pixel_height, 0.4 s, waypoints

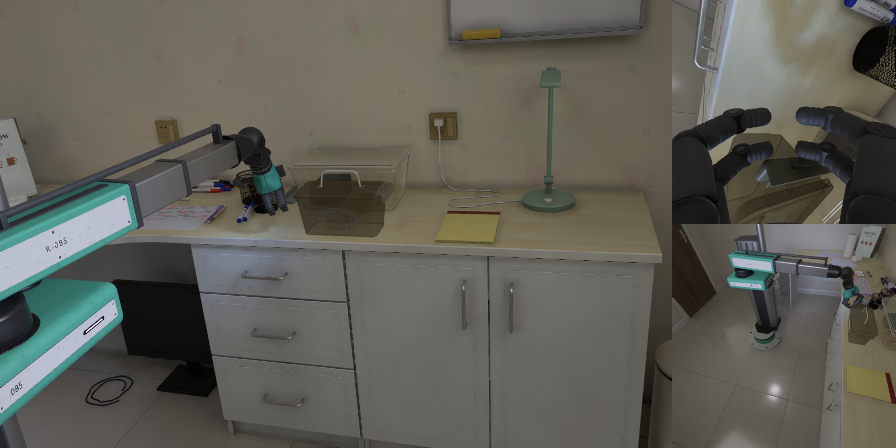R -223 613 1751, 14 89 44, -15 -42 89, 20, tips 18 -18 131, 18 18 131, -18 18 131, -18 -18 131. Camera 695, -3 36 93, 100 10 0

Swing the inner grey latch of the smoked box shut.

R277195109521500493501t500500500i500500500m500501500r500500500
